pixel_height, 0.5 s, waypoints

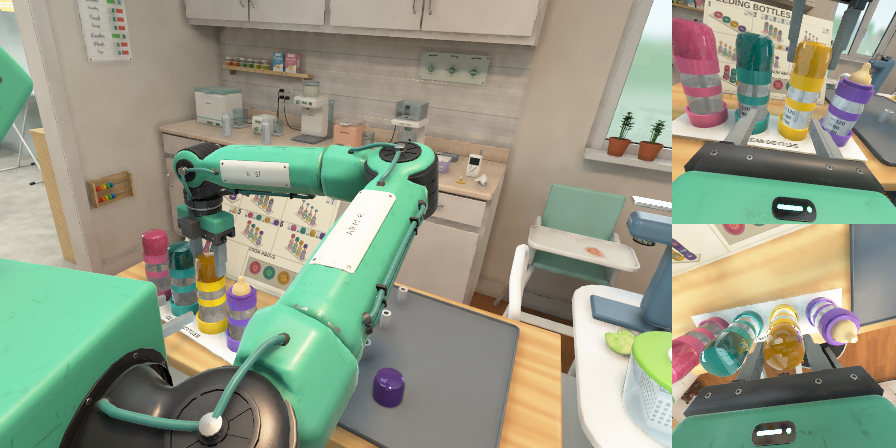R -230 427 694, 0 100 0, 83 0 -56, 55. L -295 510 649, 55 10 83, 83 1 -55, 77. Base. Camera 585, 3 42 91, 100 -6 0

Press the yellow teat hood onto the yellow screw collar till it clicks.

R209265153500501500490 L172309074501500500500 B500500500
